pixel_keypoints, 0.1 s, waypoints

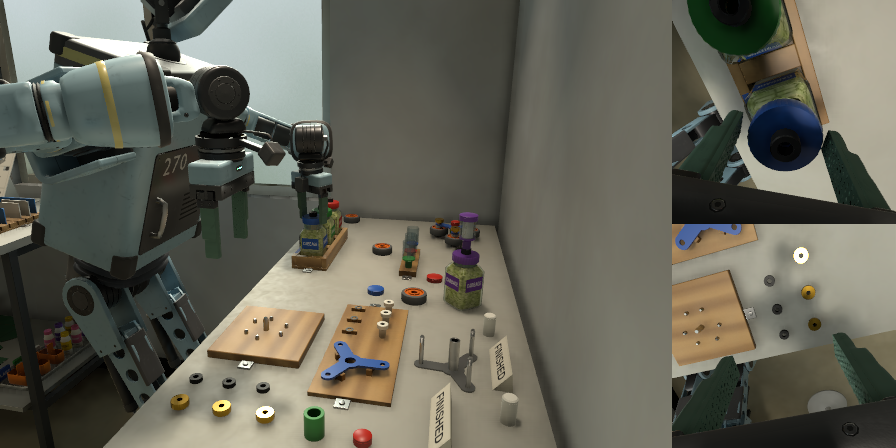R -158 22 728, 0 96 29, -24 29 -93, 80. L -61 -20 1334, 3 95 31, 71 20 -68, 68. Base. Camera 494, 0 -96 -28

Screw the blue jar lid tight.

R386399502406506500376537500 L475422501490491503464484496 B500500500
